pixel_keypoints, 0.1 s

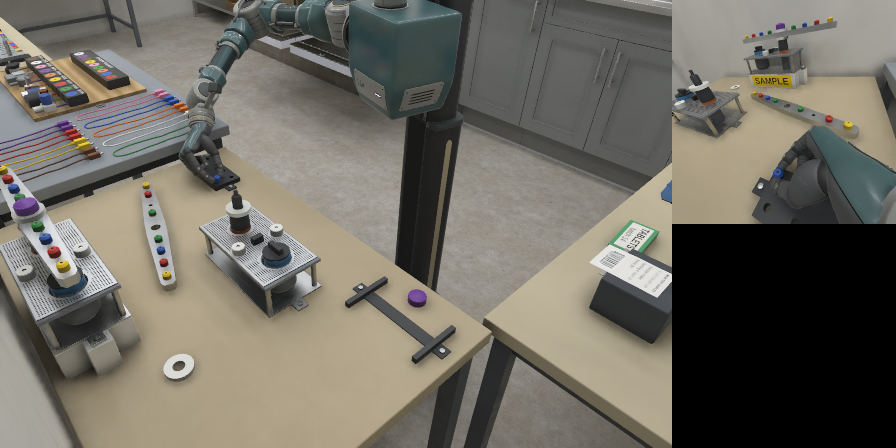R -293 -116 1199, 55 84 6, -65 47 -60, 4, tips 16 33 125, 16 59 125, 7 44 66, -10 42 59, -22 41 53. Base. Camera 1458, -1 -80 -60

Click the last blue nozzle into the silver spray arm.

R351366500381425499376430502t501506498i501493497m500500500r500500500l500500500
